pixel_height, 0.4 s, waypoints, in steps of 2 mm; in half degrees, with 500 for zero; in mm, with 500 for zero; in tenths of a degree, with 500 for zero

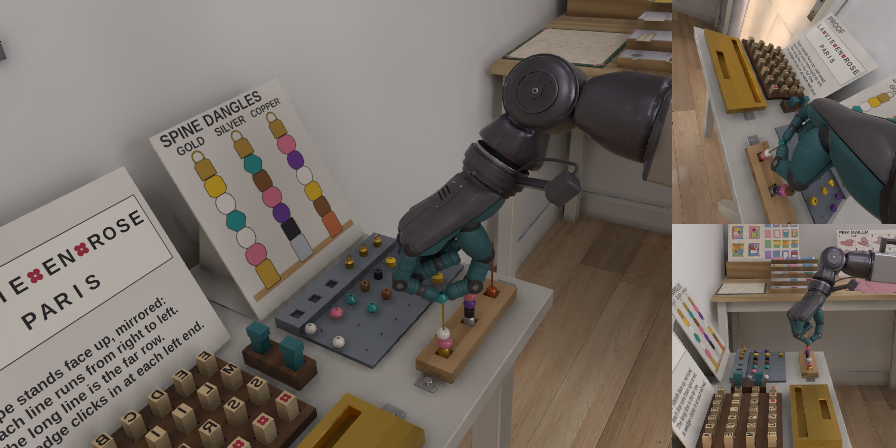R 67 415 518, 3 100 -5, -100 3 -5, 0, tips 19 37 104, 19 58 104, 7 33 71, -8 29 65, -17 31 58. Base. Camera 1300, -5 51 86, 99 11 0

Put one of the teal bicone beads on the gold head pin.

R443322427500500500501t500504496i500496497m500500500r500500499l501500501 B500500500
